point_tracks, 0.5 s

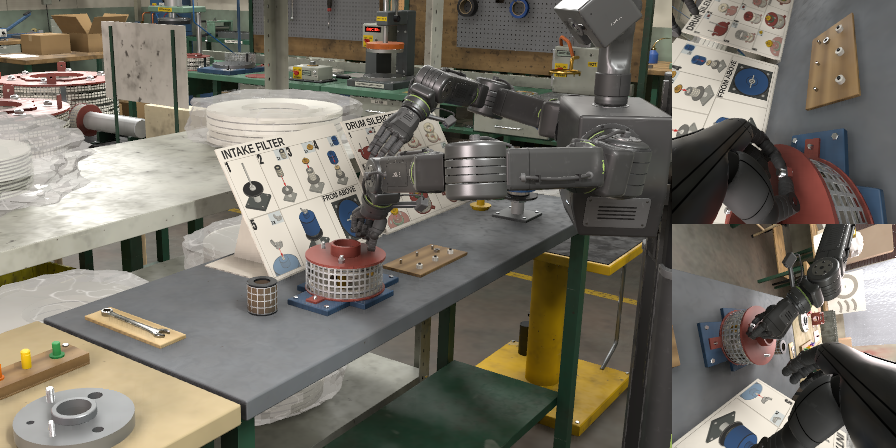R 106 -139 1850, -53 76 37, -27 27 -93, 72, tips 13 -3 104, 18 82 105, 4 81 105, -11 82 102, -23 82 89. L 67 54 1717, -18 95 23, 8 25 -96, 1, tips 13 -31 90, 15 -52 91, 5 -36 55, -8 -34 50, -18 -33 45. Base. Camera 614, 1 -96 -28
0: (415.1, 113.8, 1.805)
1: (388.5, 154.8, 1.893)
2: (379.3, 163.2, 1.807)
3: (0.013, -0.003, 0.104)
4: (0.018, 0.082, 0.105)
5: (0.004, 0.081, 0.105)
6: (-0.011, 0.082, 0.102)
7: (-0.023, 0.082, 0.089)
10: (380.3, 192.5, 1.689)
11: (369.1, 251.6, 1.706)
12: (367.9, 248.7, 1.727)
13: (0.013, -0.031, 0.090)
14: (0.015, -0.052, 0.091)
15: (0.005, -0.036, 0.055)
16: (-0.008, -0.034, 0.050)
17: (-0.018, -0.033, 0.045)
base: (0.000, 0.000, 0.000)

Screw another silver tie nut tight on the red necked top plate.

0: (415.2, 113.7, 1.805)
1: (388.6, 154.7, 1.892)
2: (379.4, 163.1, 1.807)
3: (0.013, -0.004, 0.104)
4: (0.018, 0.082, 0.104)
5: (0.004, 0.082, 0.105)
6: (-0.010, 0.081, 0.102)
10: (376.9, 190.6, 1.700)
11: (373.7, 251.0, 1.708)
12: (363.9, 248.4, 1.725)
13: (0.013, -0.027, 0.090)
14: (0.017, -0.055, 0.091)
15: (0.005, -0.036, 0.056)
17: (-0.018, -0.033, 0.046)
base: (0.000, 0.000, 0.001)
